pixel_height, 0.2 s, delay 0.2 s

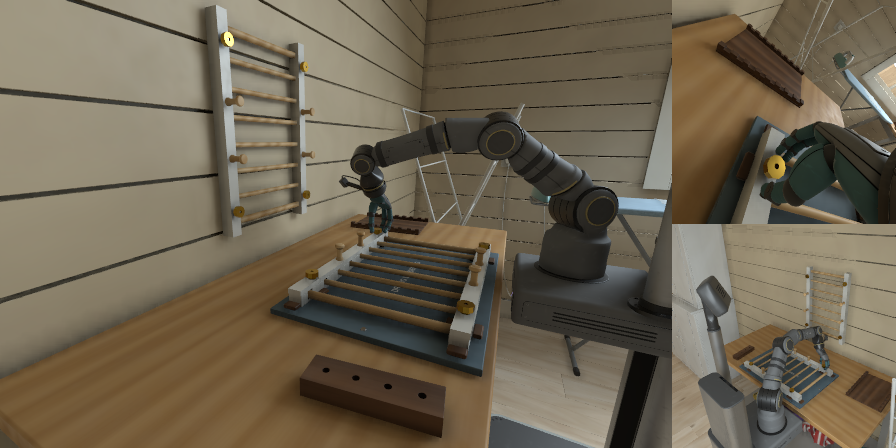R 124 247 926, -10 99 -9, 74 14 66, 38, tips 12 13 105, 21 63 105, 6 63 106. Base. Camera 309, 0 24 97, 100 0 0

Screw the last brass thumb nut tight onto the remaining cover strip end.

R377227064500387500499t500501500i499501500m500501499 B500500500
